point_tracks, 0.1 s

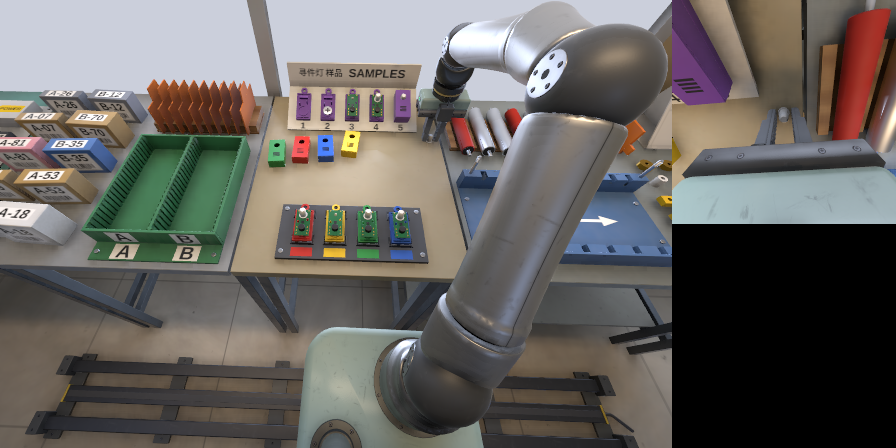R 254 -236 741, 0 54 84, 100 3 -2, 21. Camera 513, 0 -54 -84
0: (444.7, 93.0, 0.640)
1: (422.1, 134.7, 0.742)
2: (437.4, 135.1, 0.741)

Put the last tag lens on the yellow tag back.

0: (444.8, 93.0, 0.640)
1: (424.2, 134.7, 0.741)
2: (435.5, 135.0, 0.741)
